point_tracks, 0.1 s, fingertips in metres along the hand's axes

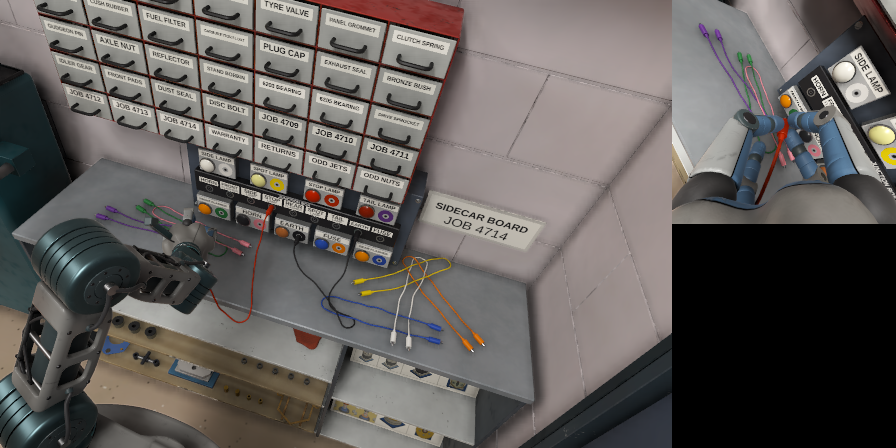R -357 10 1047, -24 -34 91, 97 -5 24, 6, tips 0 -13 157, 20 0 157, 0 13 156, -54 0 166. Base. Camera 1644, 14 -70 -70
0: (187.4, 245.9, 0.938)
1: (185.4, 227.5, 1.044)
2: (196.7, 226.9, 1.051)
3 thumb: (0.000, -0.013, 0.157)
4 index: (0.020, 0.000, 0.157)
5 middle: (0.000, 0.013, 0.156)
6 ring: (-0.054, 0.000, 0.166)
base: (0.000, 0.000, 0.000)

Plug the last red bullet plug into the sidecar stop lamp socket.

0: (192.4, 245.9, 0.932)
1: (193.9, 227.8, 1.042)
2: (202.3, 227.1, 1.045)
3 thumb: (0.000, 0.015, 0.138)
4 index: (0.020, 0.000, 0.158)
5 middle: (0.000, -0.029, 0.120)
6 ring: (-0.053, 0.000, 0.166)
